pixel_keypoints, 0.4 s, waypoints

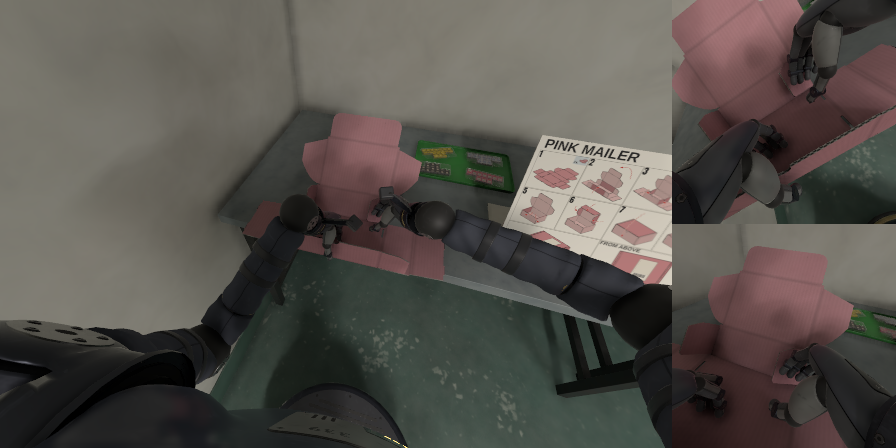R 105 -9 690, -49 43 75, 26 -76 60, 41, tips 16 21 124, 21 76 125, 4 79 125, -12 81 122, -27 82 109. L -7 58 678, 10 74 66, -28 66 -70, 59, tips 15 -11 124, 21 -81 125, 4 -89 124, -12 -78 121, -27 -80 110. Base. Head 16 51. Camera 585, 0 -63 -78

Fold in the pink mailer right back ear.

R559462543530509537534481542t499494500i500503500m500499500r500499500l500499500 L491481509492548508500520501t500500500i500500500m499505501r500500500l500500500 E500500
